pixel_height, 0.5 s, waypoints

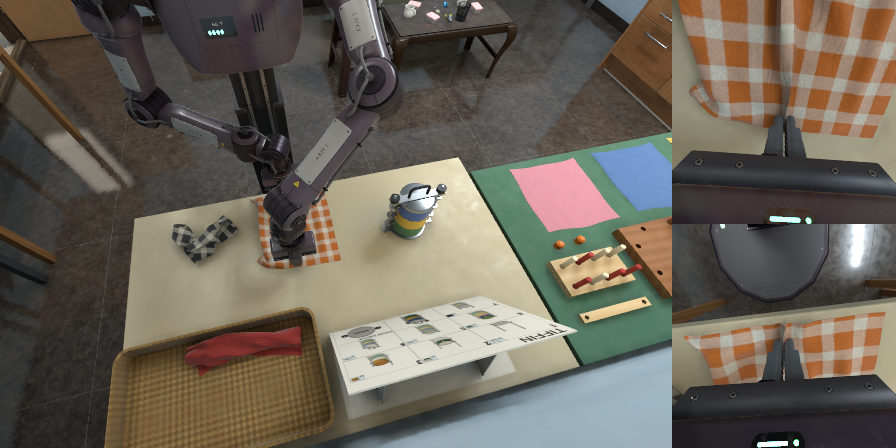R -152 828 588, 1 100 0, 98 -1 21, 2. L -104 828 364, 0 100 -1, 98 0 21, 2. Base. Camera 844, 1 86 51, 100 -1 0

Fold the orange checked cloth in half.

R284190046500500500499 L296256048500500500498 B500500500
